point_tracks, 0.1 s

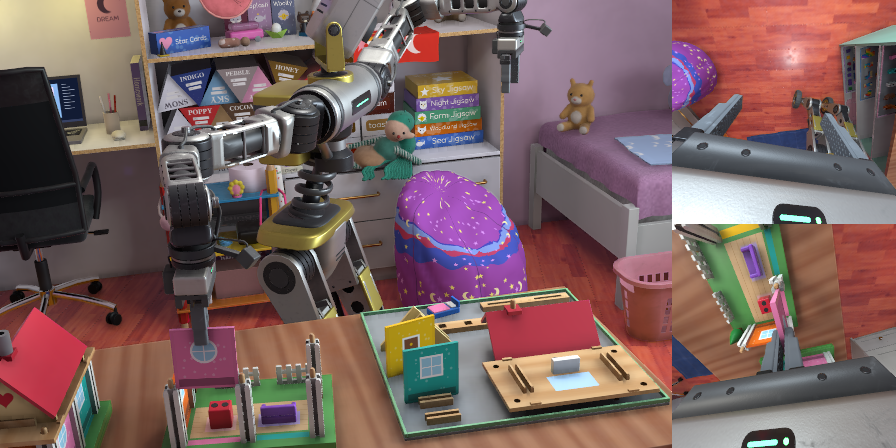R -203 167 1235, 3 93 36, 4 36 -93, 5. L 449 -362 2106, 6 93 36, -37 36 -86, 110. Base. Camera 1608, -6 -93 -36
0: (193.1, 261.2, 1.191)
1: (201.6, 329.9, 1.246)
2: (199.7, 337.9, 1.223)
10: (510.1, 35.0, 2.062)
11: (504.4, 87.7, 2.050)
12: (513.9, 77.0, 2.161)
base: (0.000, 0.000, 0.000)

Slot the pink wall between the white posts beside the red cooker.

0: (191.5, 265.3, 1.192)
1: (200.8, 334.3, 1.246)
2: (199.3, 340.9, 1.227)
10: (510.1, 35.0, 2.062)
11: (504.4, 87.8, 2.050)
12: (514.0, 77.0, 2.161)
